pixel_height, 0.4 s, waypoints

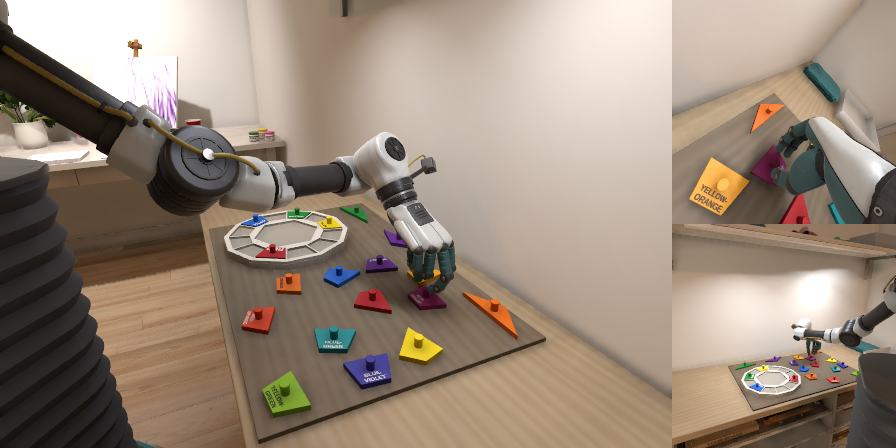R 146 355 576, 0 100 0, 59 0 -81, 23, tips 15 28 125, 24 65 125, 6 66 125, -10 41 66, -22 39 59. Base. Camera 407, -1 39 92, 100 3 0

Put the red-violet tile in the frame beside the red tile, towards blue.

R425288033500501501490t500506500i500496501m500495500r500500500l500500500 B500500500
